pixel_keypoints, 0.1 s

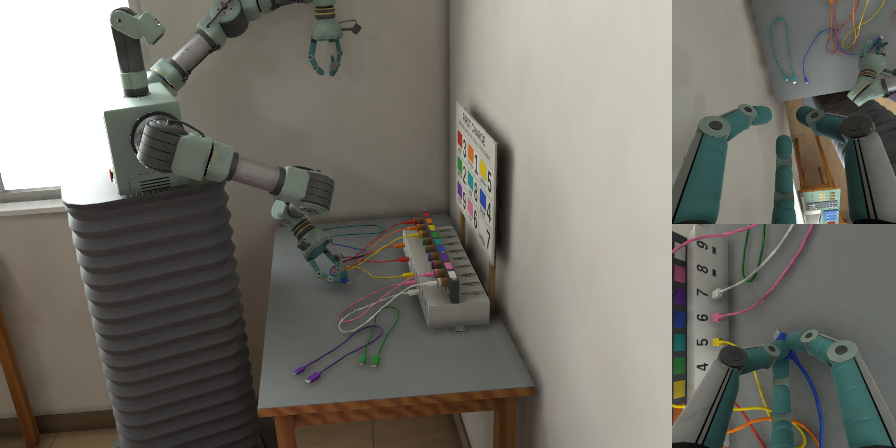R 14 142 1866, 62 75 -22, -43 57 70, 4, tips 0 -3 143, 13 3 145, -14 4 145. L -21 -456 2028, 7 92 39, 37 34 -86, 30, tips 0 23 147, 20 -11 147, -20 -11 147. Camera 902, -7 -92 -39

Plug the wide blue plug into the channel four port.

R477524499505572500503576497t500504498i483495491m517495491 L489207500495271498488268502t500500500i501500500m500500500
